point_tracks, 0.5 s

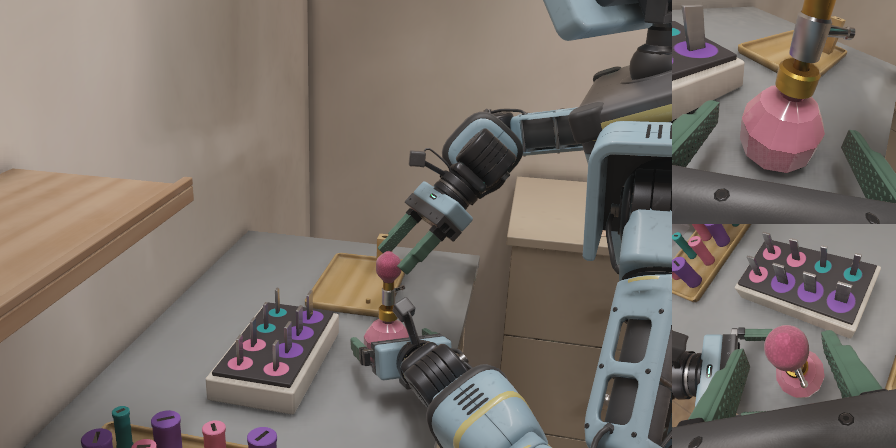R 96 50 1170, -67 74 1, -35 -34 87, 65. L 90 188 1197, -23 -9 97, 97 -9 22, 110. Base. Camera 660, 0 -93 -37
0: (447.0, 198.4, 1.168)
1: (407.5, 265.2, 1.132)
2: (384.6, 244.9, 1.207)
10: (415.7, 359.6, 1.081)
11: (428.7, 334.6, 1.212)
12: (351.8, 344.5, 1.183)
base: (0.000, 0.000, 0.000)

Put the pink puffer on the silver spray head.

0: (472.3, 166.7, 1.164)
1: (433.4, 232.8, 1.128)
2: (408.8, 214.4, 1.203)
10: (432.3, 361.6, 1.011)
11: (444.3, 334.9, 1.142)
12: (363.0, 345.4, 1.113)
